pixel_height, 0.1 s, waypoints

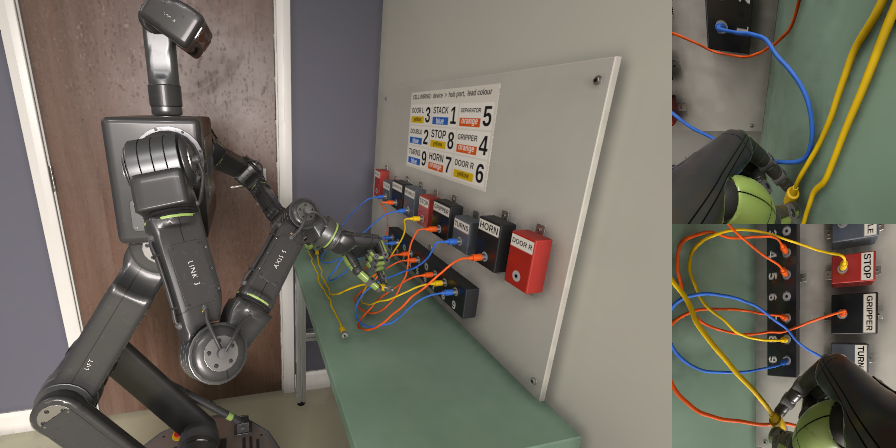R 102 346 716, 55 71 -44, 67 -6 74, 3, tips 12 33 124, 16 57 125, 7 44 66, -10 42 59, -21 40 53. L -57 483 1256, -2 73 69, -99 10 -13, 3, tips 13 -33 125, 16 -59 126, 6 -44 74, -10 -41 66, -21 -39 60. Base. Camera 497, 1 29 96, 100 -2 0

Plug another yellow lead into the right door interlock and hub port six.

R379283151500500500497t501507498i501493498m500500500r500500500l500500500 L316251013501500500497t503487496i502513495m500500497r500500497l500500497 B500500500
